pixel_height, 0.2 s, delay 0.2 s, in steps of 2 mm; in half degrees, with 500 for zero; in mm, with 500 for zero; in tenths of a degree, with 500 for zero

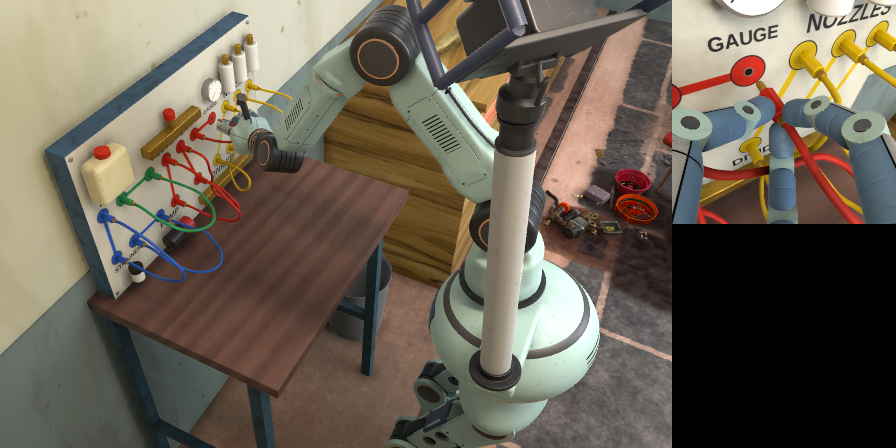R -229 886 1235, -49 30 82, 84 40 36, 7, tips 0 -16 147, 9 3 145, -9 3 145. Base. Camera 1948, 0 70 72, 100 -1 0

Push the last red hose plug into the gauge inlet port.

R231123531500499500493t500505498i487496493m513496492 B500500500
